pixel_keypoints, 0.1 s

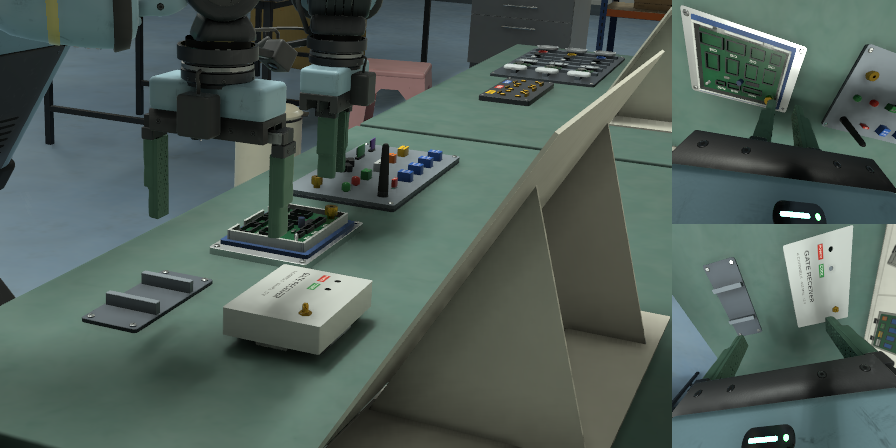R -106 -10 1003, -4 95 30, 92 15 -35, 109. L -5 -71 1334, -4 95 29, 33 -26 91, 24. Base. Camera 412, 5 -95 -30

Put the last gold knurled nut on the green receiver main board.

R382285500 L498254508494396509492409507 B500500500
